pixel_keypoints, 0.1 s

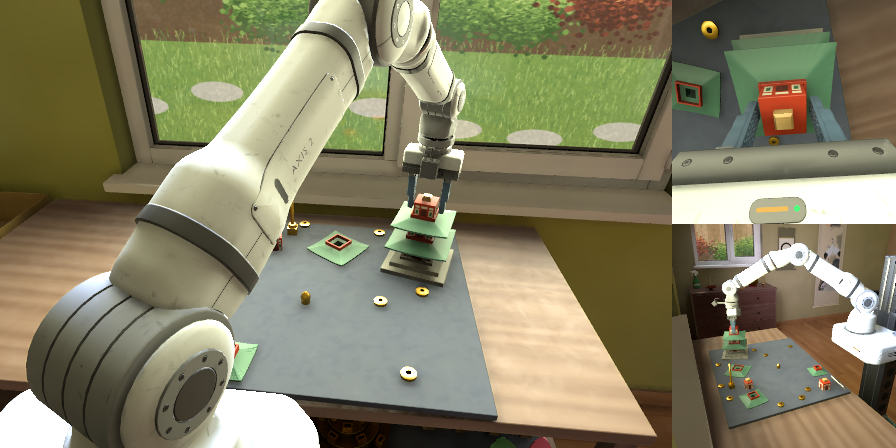R 190 -42 926, -2 86 52, 93 21 -30, 54. Base. Camera 600, 2 -86 -51

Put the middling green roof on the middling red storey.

R597385497 B500500500
